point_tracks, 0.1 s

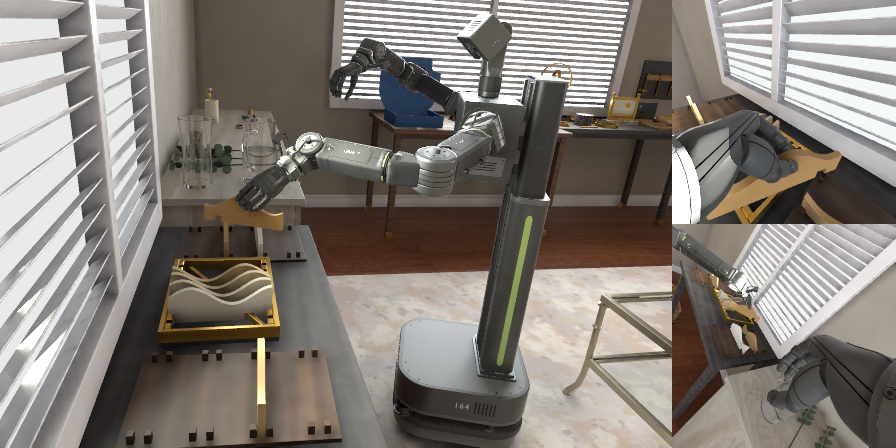R 23 -416 1666, -25 96 15, -66 -5 -75, 26, tips 13 20 104, 18 59 105, 3 59 105, -11 59 102, -23 60 92. L -221 -59 1214, -73 55 41, 30 -29 91, 7, tips 13 -28 105, 18 -48 105, 3 -47 105, -11 -47 102, -23 -46 91. Base. Camera 1331, 6 -93 -36
0: (351.5, 57.4, 1.648)
1: (346.5, 96.3, 1.683)
2: (337.4, 92.9, 1.649)
3: (0.013, 0.020, 0.104)
4: (0.018, 0.059, 0.105)
5: (0.003, 0.059, 0.105)
6: (-0.011, 0.059, 0.102)
7: (-0.023, 0.060, 0.092)
10: (275.8, 167.6, 1.164)
11: (244.0, 196.5, 1.226)
12: (238.7, 199.3, 1.201)
13: (0.013, -0.028, 0.105)
14: (0.018, -0.048, 0.105)
15: (0.003, -0.047, 0.105)
16: (-0.011, -0.047, 0.102)
17: (-0.023, -0.046, 0.091)
base: (0.000, 0.000, 0.000)

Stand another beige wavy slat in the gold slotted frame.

0: (351.5, 57.4, 1.647)
1: (346.6, 96.3, 1.683)
2: (337.4, 92.8, 1.648)
3: (0.012, 0.019, 0.105)
5: (0.003, 0.059, 0.106)
10: (269.6, 168.4, 1.152)
11: (233.3, 200.9, 1.191)
12: (231.1, 203.2, 1.172)
13: (0.012, -0.043, 0.100)
14: (0.017, -0.039, 0.101)
15: (0.004, -0.041, 0.102)
16: (-0.010, -0.045, 0.102)
